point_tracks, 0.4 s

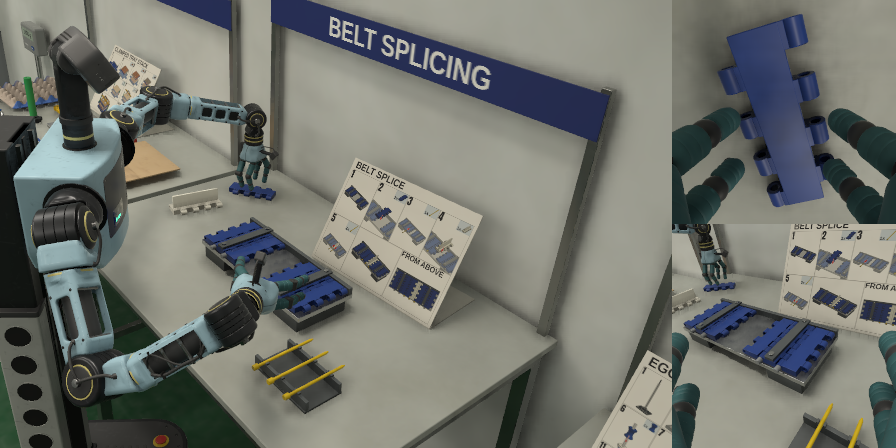R -128 107 1296, 20 -23 95, 95 27 -13, 112, tips 19 -66 131, 19 66 131, -19 66 131, -19 -66 131. L -267 -139 2151, -7 87 49, -51 39 -76, 52, tips 19 34 131, 19 -34 131, -19 -34 131, -19 34 131. Base. Camera 1003, 6 -87 -49
0: (249.5, 298.8, 1.182)
1: (237.6, 268.5, 1.305)
2: (301.2, 287.4, 1.288)
3: (0.019, -0.066, 0.131)
4: (0.019, 0.066, 0.131)
5: (-0.019, 0.066, 0.131)
6: (-0.019, -0.066, 0.131)
10: (252.7, 145.8, 2.092)
11: (245.4, 183.9, 2.123)
12: (259.0, 176.2, 2.179)
13: (0.019, 0.034, 0.131)
14: (0.019, -0.034, 0.131)
15: (-0.019, -0.034, 0.131)
16: (-0.019, 0.034, 0.131)
base: (0.000, 0.000, 0.000)

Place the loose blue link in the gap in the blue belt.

0: (249.5, 298.8, 1.182)
1: (237.6, 268.5, 1.305)
2: (301.2, 287.3, 1.288)
10: (251.5, 154.1, 2.107)
11: (244.5, 192.0, 2.139)
12: (258.2, 184.1, 2.194)
14: (0.019, -0.035, 0.131)
15: (-0.019, -0.035, 0.131)
16: (-0.019, 0.035, 0.131)
